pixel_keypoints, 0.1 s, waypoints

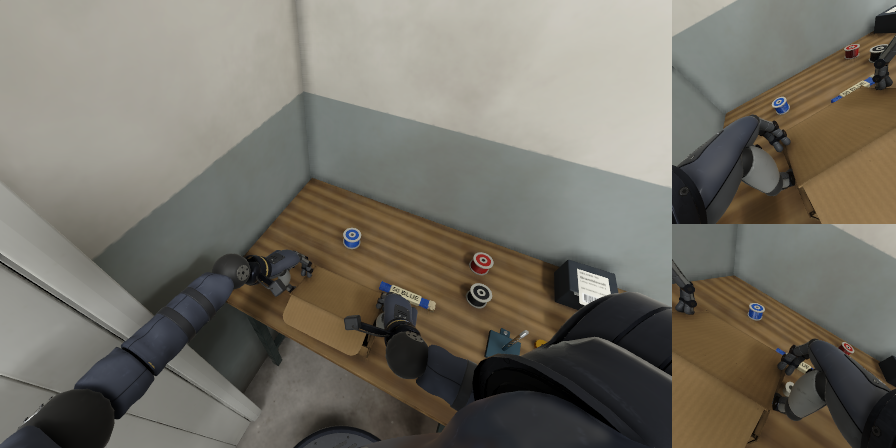R 105 225 722, -20 48 86, 36 -78 52, 36, tips 14 23 124, 24 74 125, 6 73 124, -10 40 60, -22 40 55. L -95 150 786, 26 65 72, -51 72 -47, 35, tips 14 -23 124, 24 -75 125, 6 -72 124, -10 -40 61, -21 -39 55. Base. Head -24 50. Camera 803, 0 -64 -77

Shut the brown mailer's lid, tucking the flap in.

R564618496541656493548619499t501497501i500501500m500501501r500501500l501500500 L443541502454595499468566504t502502500i500501500m500498500r500500500l500499500 B500500500 E502500
